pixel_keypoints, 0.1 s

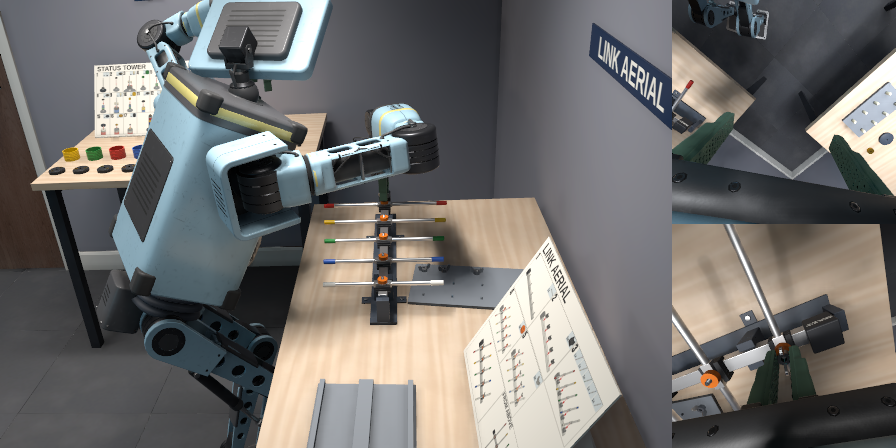R 131 -79 1791, 7 89 46, 23 -46 86, 14. L -216 -406 1893, 7 89 46, -43 -39 81, 110. Base. Camera 1628, -7 -89 -46

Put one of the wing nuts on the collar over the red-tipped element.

R545394500546459503548454497 L419225500 B500500500
